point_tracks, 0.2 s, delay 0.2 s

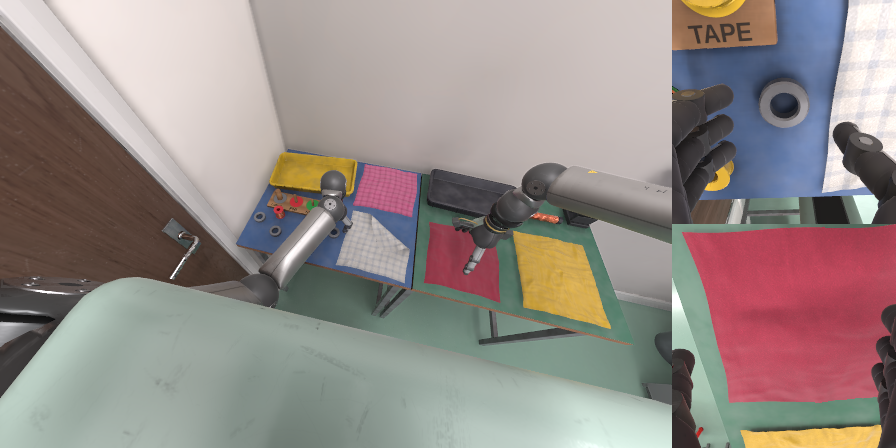R 418 79 717, 0 52 85, 26 -83 50, 126, tips 0 -75 145, 23 74 147, 0 74 147, -23 74 147. L -8 7 836, 0 52 86, 93 33 -19, 71, tips 0 45 145, 23 -43 147, 0 -44 147, -23 -43 146. Base. Camera 777, 0 -52 -85
0: (487.4, 228.9, 0.615)
1: (466.3, 268.7, 0.680)
2: (464.7, 228.4, 0.754)
3: (0.000, -0.075, 0.145)
4: (0.023, 0.074, 0.147)
5: (0.000, 0.074, 0.147)
6: (-0.023, 0.074, 0.147)
10: (332.6, 206.2, 0.733)
11: (344.2, 228.9, 0.827)
12: (321.6, 220.9, 0.845)
13: (0.000, 0.045, 0.145)
14: (0.023, -0.043, 0.147)
15: (0.000, -0.044, 0.147)
16: (-0.023, -0.043, 0.146)
base: (0.000, 0.000, 0.000)

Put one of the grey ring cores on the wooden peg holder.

0: (487.5, 229.0, 0.614)
1: (466.3, 268.8, 0.680)
2: (464.8, 228.5, 0.753)
10: (332.3, 212.2, 0.764)
11: (341.7, 232.8, 0.859)
12: (323.8, 226.4, 0.874)
13: (0.000, 0.035, 0.145)
14: (0.023, -0.032, 0.147)
15: (0.000, -0.034, 0.147)
16: (-0.023, -0.032, 0.146)
